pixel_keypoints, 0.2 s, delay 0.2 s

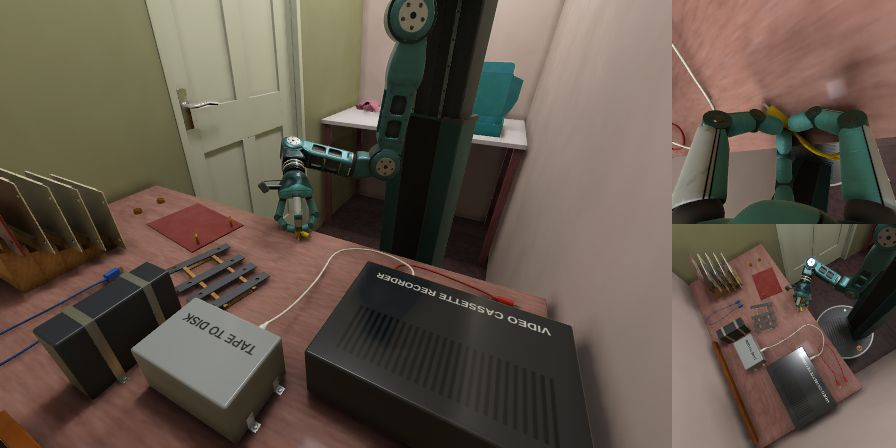R -98 23 796, 7 100 3, -15 -2 99, 8, tips 0 -11 133, 13 7 136, -11 6 137. Base. Camera 438, 1 -85 -52

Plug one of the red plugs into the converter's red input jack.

R455456449457528453458527444t500501500i493496495m507496494 B500500500
